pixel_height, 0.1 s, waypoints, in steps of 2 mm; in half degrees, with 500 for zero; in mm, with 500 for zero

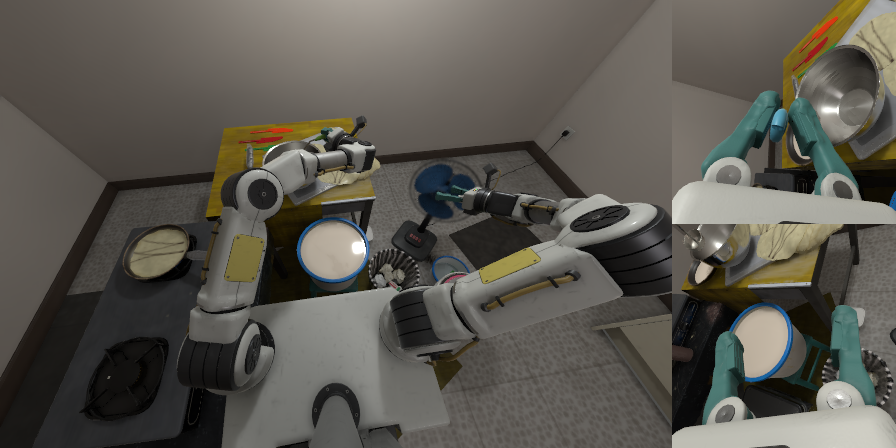R 345 534 455, -59 47 66, 80 26 54, 72. L -30 452 627, -51 25 82, 36 93 -6, 8. Camera 1488, 0 84 54, 100 0 0

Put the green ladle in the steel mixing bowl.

R446192477500500500500 L334153476506511515492
